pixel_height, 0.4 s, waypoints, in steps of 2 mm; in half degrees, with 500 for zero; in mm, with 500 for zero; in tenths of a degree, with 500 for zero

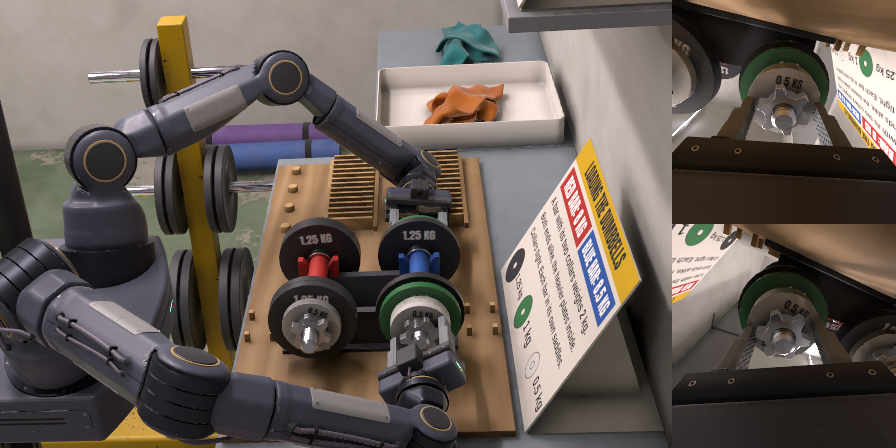R 54 921 1294, 5 0 100, -89 45 4, 67. L 71 920 1586, -5 0 -100, 99 12 -5, 67. Base. Camera 1853, -4 49 87, 100 7 0

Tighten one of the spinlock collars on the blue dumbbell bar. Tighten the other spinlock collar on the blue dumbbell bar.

R419336467495500400500 L417233467506500600500 B500500500
